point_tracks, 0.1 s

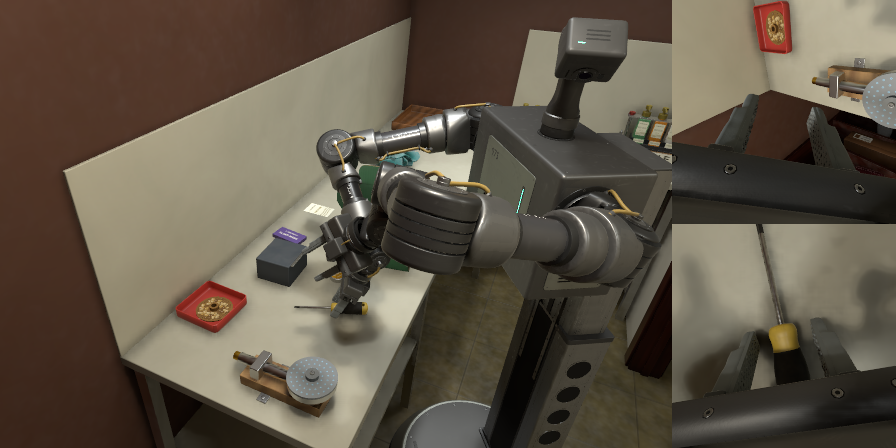R 1 224 1309, -45 74 51, 9 -53 84, 52. L -43 80 980, -66 42 62, 43 89 -15, 50. Base. Camera 908, 3 -85 -53
0: (355.7, 274.9, 1.248)
1: (334.0, 313.7, 1.279)
2: (336.3, 296.0, 1.340)
10: (354.0, 238.8, 0.905)
11: (321.3, 277.6, 0.975)
12: (306.9, 246.9, 0.985)
base: (0.000, 0.000, 0.000)

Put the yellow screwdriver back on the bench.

0: (356.2, 269.9, 1.238)
1: (334.3, 309.1, 1.269)
2: (336.5, 291.4, 1.330)
10: (354.0, 238.9, 0.905)
11: (321.3, 277.6, 0.975)
12: (307.0, 246.8, 0.985)
